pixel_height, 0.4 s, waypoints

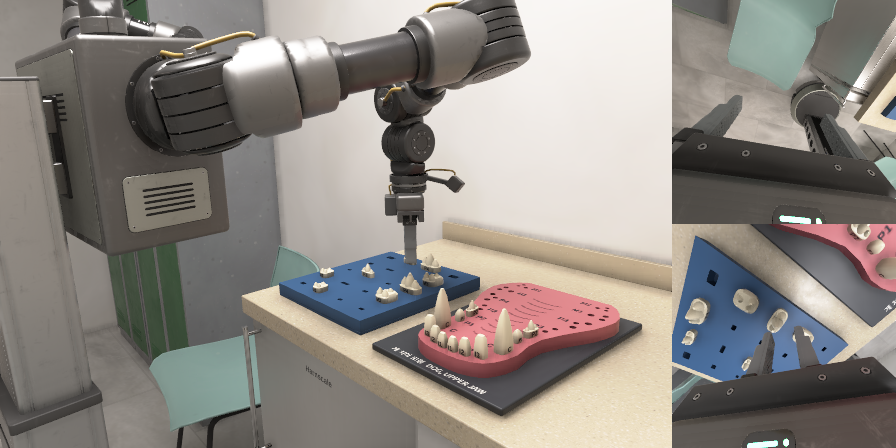R 126 291 960, 0 100 0, -10 0 -100, 29. L -360 132 1416, 0 100 0, 65 0 -76, 110. Base. Camera 400, -1 23 97, 100 5 0

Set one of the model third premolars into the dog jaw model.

R391246109501537500500 L203156267 B500500501
